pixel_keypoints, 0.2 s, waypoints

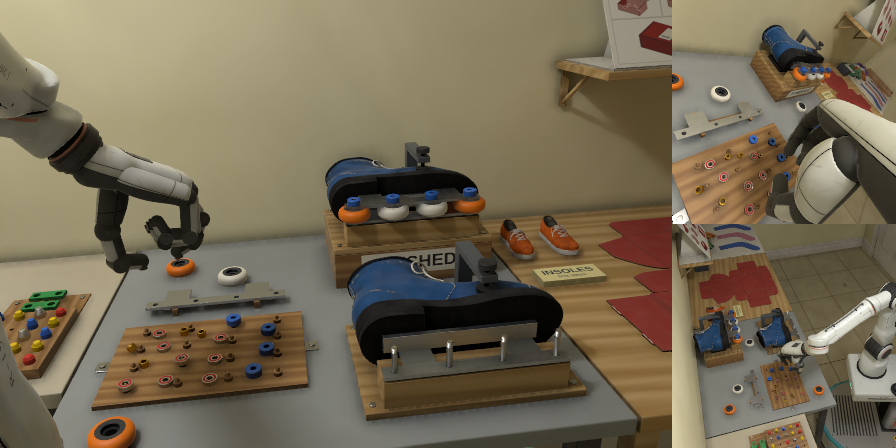R -244 58 786, 5 92 38, 80 -26 54, 16, tips 24 40 155, 25 93 157, 9 62 106, -15 57 94, -31 56 85. Base. Camera 516, -5 -92 -38

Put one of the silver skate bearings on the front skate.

R314461510318584511340574508t500500500i500500500m500500500r500500500l501500501 B500501500
